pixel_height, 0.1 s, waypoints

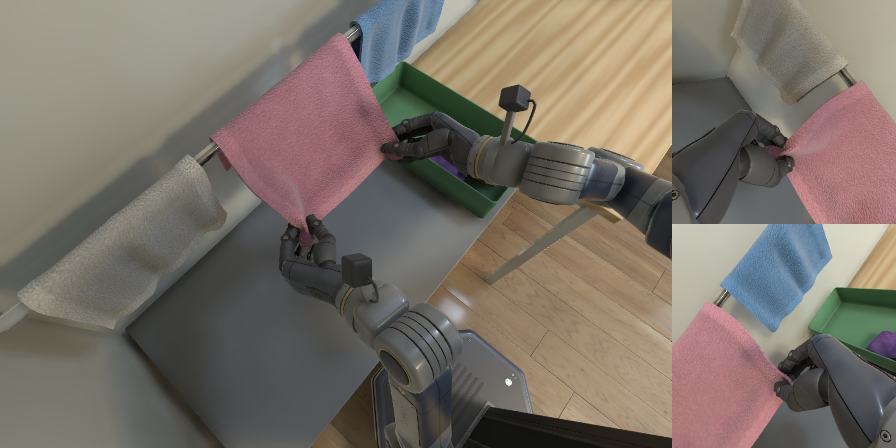R 72 485 345, -94 35 -1, 10 29 95, 0, tips 15 42 123, 22 56 125, 4 55 124, -12 52 122, -28 54 109. L -53 485 210, -7 35 94, 94 -29 18, 0, tips 16 -42 123, 22 -57 125, 4 -55 125, -12 -52 122, -28 -54 109. Camera 775, -2 92 40, 100 3 0

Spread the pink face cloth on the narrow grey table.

R405157289488500488500t502513495i499492497m500499499r500501500l500500500 L324238289488500488501t500490496i499508496m500503498r500500500l500500500
